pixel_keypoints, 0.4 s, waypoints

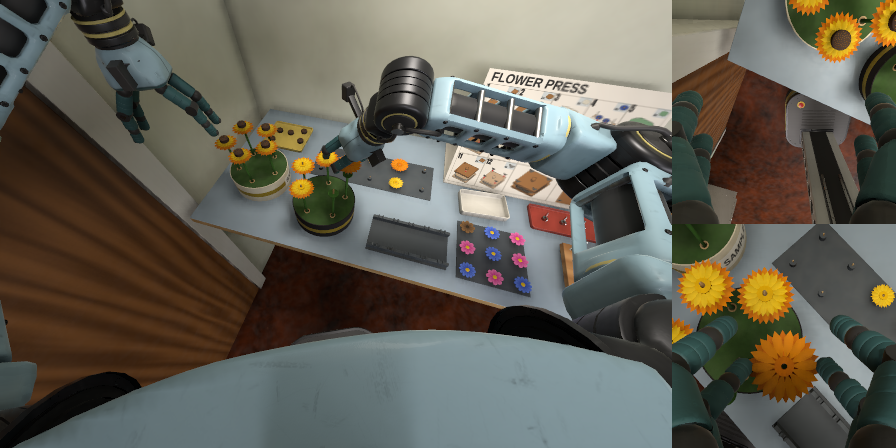R 23 -151 496, -28 3 96, 85 -45 27, 65, tips 19 -41 131, 19 41 131, -19 34 132, -19 -34 132. L -299 -183 421, 0 51 86, 99 -12 7, 112, tips 19 66 131, 19 -66 131, -19 -66 131, -19 66 131. Base. Camera 550, 0 -51 -86

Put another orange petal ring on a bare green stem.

R495375474463416483501395482t500500500i500500500m500491499r500509499 L289242500 B500500500
